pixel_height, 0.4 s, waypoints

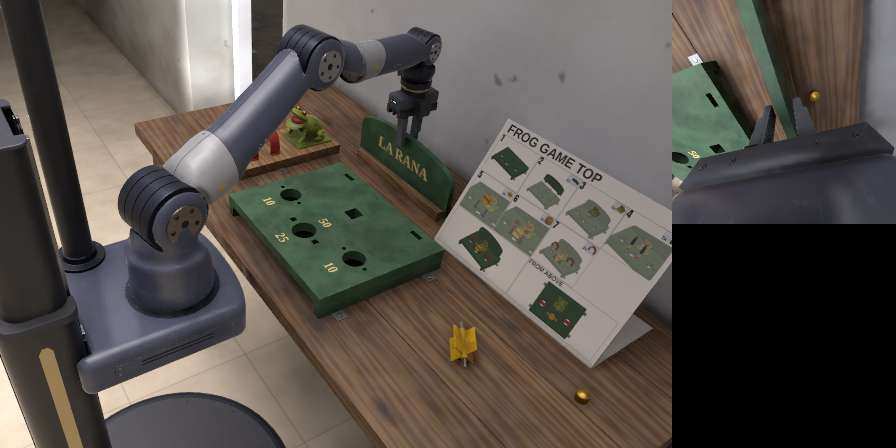R 216 700 1281, 0 100 0, 84 0 54, 28. Base. Camera 832, 4 60 80, 100 -7 0

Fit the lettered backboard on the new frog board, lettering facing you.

R405148104 B500500500
